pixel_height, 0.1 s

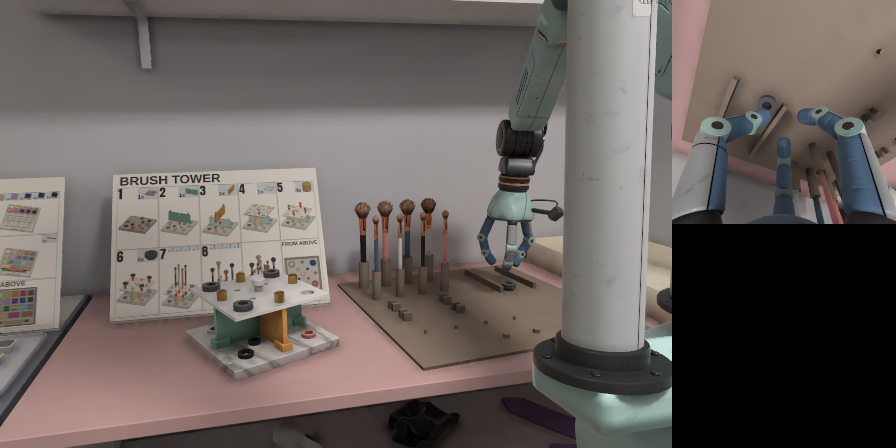R 346 294 1018, -5 100 2, -94 -4 -33, 37, tips 0 -26 147, 23 13 146, -23 13 147. Base. Camera 369, 0 20 98, 100 2 0

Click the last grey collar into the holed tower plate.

R508262066500501500501t500500500i501500500m500500500 B500500500
